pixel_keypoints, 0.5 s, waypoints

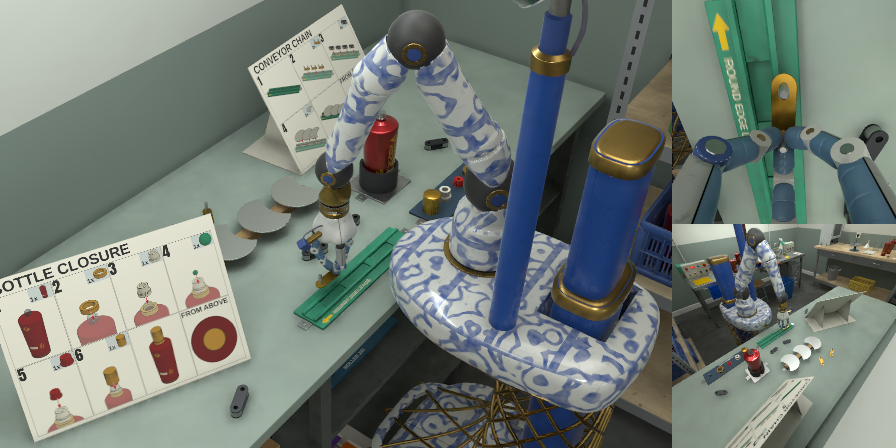R -2 86 1752, 0 76 65, -29 -62 73, 3, tips 0 -11 146, 8 4 146, -8 4 146. Base. Camera 1253, 0 -77 -64

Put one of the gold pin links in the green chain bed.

R504503497505572498503564495t500508496i490494494m510494494 B500500500
